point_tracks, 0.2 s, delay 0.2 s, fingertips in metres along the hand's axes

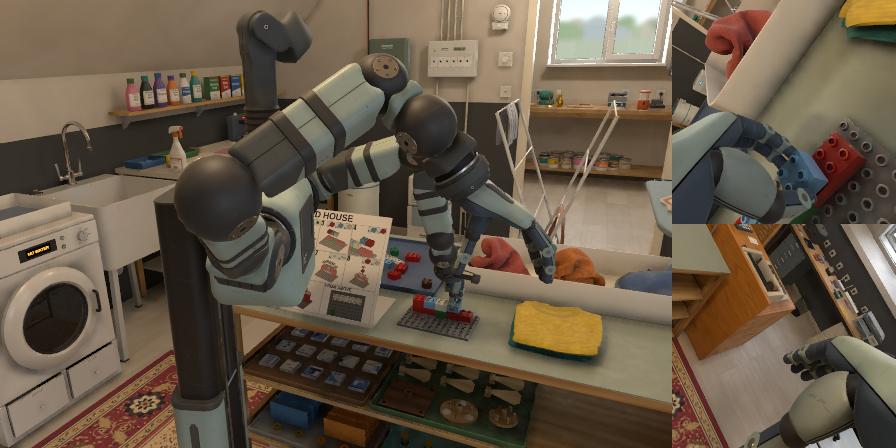R 202 55 648, 2 95 31, 99 2 -12, 81, tips 13 -10 103, 18 89 104, 3 90 105, -11 90 102. L 319 212 1415, 1 95 32, -46 29 -84, 26, tips 12 -18 104, 19 -57 105, 5 -57 105, -8 -36 47. Base. Camera 701, -2 -95 -31
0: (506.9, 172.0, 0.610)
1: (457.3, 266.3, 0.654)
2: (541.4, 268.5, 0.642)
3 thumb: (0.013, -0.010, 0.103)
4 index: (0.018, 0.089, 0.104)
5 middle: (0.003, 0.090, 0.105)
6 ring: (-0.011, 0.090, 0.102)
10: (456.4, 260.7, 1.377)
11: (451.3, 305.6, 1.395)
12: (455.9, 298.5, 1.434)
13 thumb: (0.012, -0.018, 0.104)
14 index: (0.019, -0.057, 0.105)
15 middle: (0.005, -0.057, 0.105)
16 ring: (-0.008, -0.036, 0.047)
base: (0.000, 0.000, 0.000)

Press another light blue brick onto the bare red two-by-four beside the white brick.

0: (506.7, 172.0, 0.610)
1: (457.1, 266.3, 0.654)
2: (541.2, 268.6, 0.642)
10: (456.2, 263.7, 1.379)
11: (451.9, 307.3, 1.404)
12: (454.9, 302.6, 1.430)
13 thumb: (0.014, -0.048, 0.094)
14 index: (0.018, -0.043, 0.101)
15 middle: (0.005, -0.045, 0.100)
